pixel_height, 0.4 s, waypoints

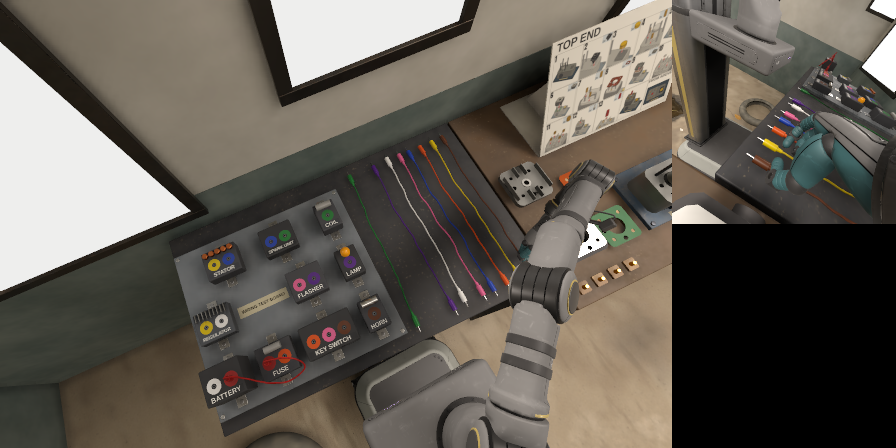R 415 857 233, 15 93 -34, -92 0 -40, 10, tips 15 24 91, 15 55 92, 6 37 63. Base. Camera 901, -6 93 36, 100 6 0

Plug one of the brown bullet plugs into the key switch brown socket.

R528265000500501499499t500499500i500501500m500500500 B500500500
